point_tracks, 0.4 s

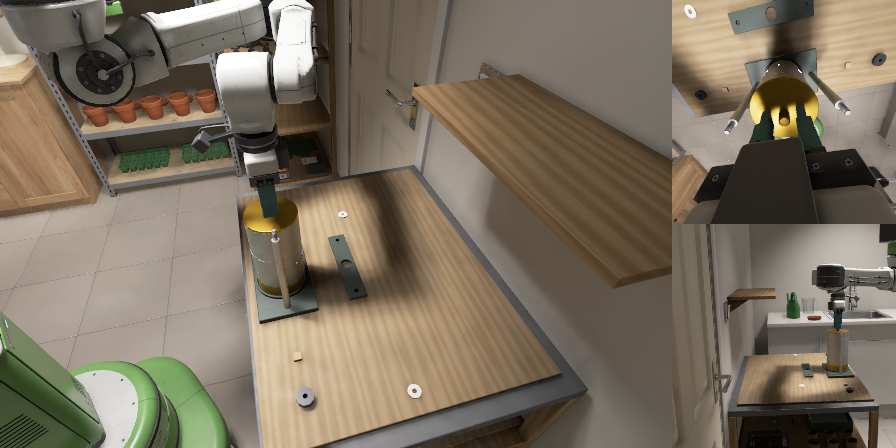R -124 -39 666, 2 74 67, 25 65 -72, 34. Base. Camera 658, -2 -74 -67
0: (257.2, 144.7, 0.585)
1: (266.4, 193.5, 0.686)
2: (269.7, 211.3, 0.647)
base: (0.000, 0.000, 0.000)

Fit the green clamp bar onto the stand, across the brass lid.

0: (278.2, 125.9, 0.575)
1: (287.5, 174.2, 0.685)
2: (285.3, 200.9, 0.624)
